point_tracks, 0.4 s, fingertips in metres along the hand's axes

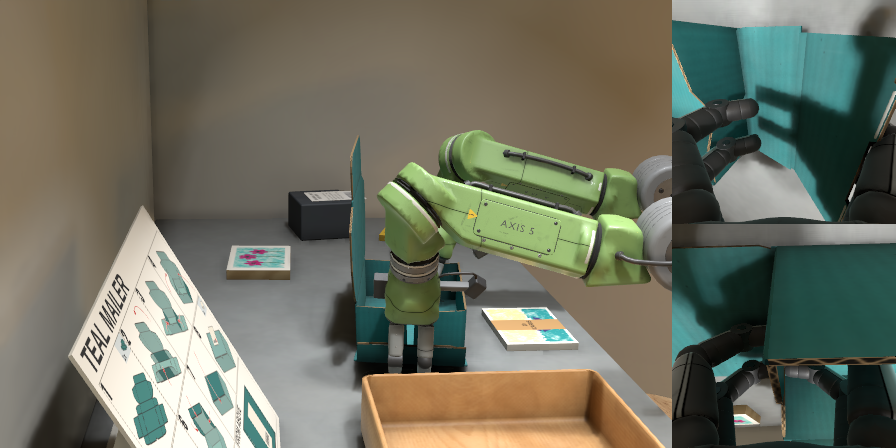R 117 121 1541, -36 89 27, -8 26 -96, 0, tips 19 -9 127, 18 6 127, -18 6 130, -18 -8 132. L 98 172 1258, 1 78 62, -8 62 -78, 43, tips 18 30 131, 18 -29 131, -18 -29 131, -18 30 131. Base. Camera 517, 2 -97 -26
0: (435.4, 231.9, 1.509)
1: (406.6, 295.3, 1.550)
2: (406.5, 299.4, 1.531)
3 thumb: (0.019, -0.009, 0.127)
4 index: (0.018, 0.006, 0.127)
5 middle: (-0.018, 0.006, 0.130)
6 ring: (-0.018, -0.008, 0.132)
10: (411.9, 285.3, 1.184)
11: (408.0, 369.6, 1.233)
12: (408.8, 335.6, 1.282)
13 thumb: (0.018, 0.030, 0.131)
14 index: (0.018, -0.029, 0.131)
15 middle: (-0.018, -0.029, 0.131)
16 ring: (-0.018, 0.030, 0.131)
base: (0.000, 0.000, 0.000)

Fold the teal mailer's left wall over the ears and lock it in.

0: (437.6, 241.8, 1.511)
1: (407.9, 304.5, 1.553)
2: (407.9, 308.6, 1.534)
3 thumb: (0.019, 0.005, 0.120)
4 index: (0.018, -0.015, 0.114)
5 middle: (-0.018, -0.015, 0.113)
6 ring: (-0.018, 0.015, 0.113)
10: (411.9, 251.1, 1.187)
11: (408.7, 325.4, 1.260)
12: (410.1, 284.8, 1.301)
13 thumb: (0.018, 0.031, 0.130)
14 index: (0.018, -0.030, 0.131)
15 middle: (-0.018, -0.031, 0.131)
16 ring: (-0.018, 0.031, 0.130)
